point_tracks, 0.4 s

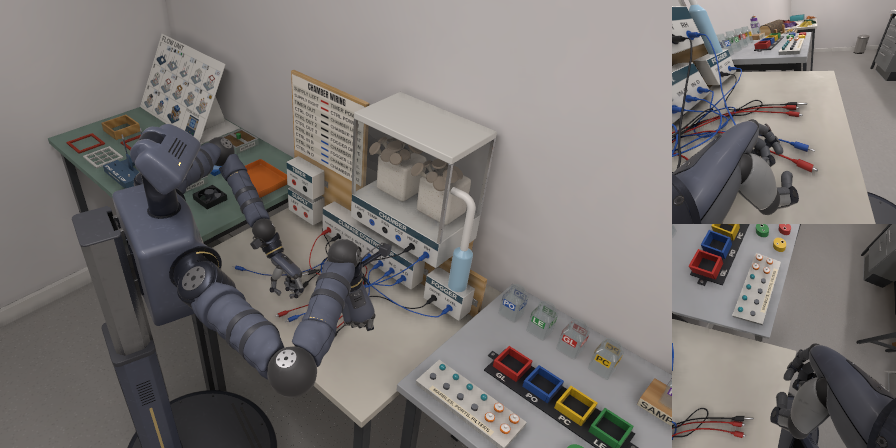R 58 226 1470, -9 36 93, 42 86 -30, 9, tips 18 30 106, 18 64 108, 7 43 74, -10 40 66, -22 39 60. L -159 230 1817, -15 98 15, -96 -18 23, 15, tips 17 -26 107, 17 -68 108, 6 -43 74, -10 -40 66, -21 -39 60. Base. Camera 2133, 1 -79 -61
0: (364.4, 301.1, 1.359)
1: (355.5, 307.4, 1.474)
2: (360.4, 317.7, 1.465)
3: (0.018, 0.030, 0.106)
4: (0.018, 0.064, 0.108)
5: (0.007, 0.043, 0.074)
6: (-0.010, 0.040, 0.066)
7: (-0.022, 0.039, 0.060)
10: (289.3, 259.5, 1.799)
11: (278.7, 295.6, 1.821)
12: (289.2, 298.0, 1.813)
13: (0.017, -0.026, 0.107)
14: (0.017, -0.068, 0.108)
15: (0.006, -0.043, 0.074)
16: (-0.010, -0.040, 0.066)
17: (-0.021, -0.039, 0.060)
base: (0.000, 0.000, 0.000)

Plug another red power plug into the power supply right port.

0: (364.5, 301.3, 1.358)
1: (355.5, 307.4, 1.474)
2: (360.4, 317.9, 1.465)
3: (0.017, 0.030, 0.106)
4: (0.017, 0.064, 0.108)
7: (-0.021, 0.039, 0.059)
10: (292.2, 265.8, 1.790)
11: (279.6, 300.5, 1.816)
12: (287.1, 303.6, 1.806)
13: (0.017, -0.029, 0.107)
14: (0.017, -0.065, 0.108)
15: (0.006, -0.043, 0.075)
16: (-0.011, -0.040, 0.066)
17: (-0.021, -0.040, 0.060)
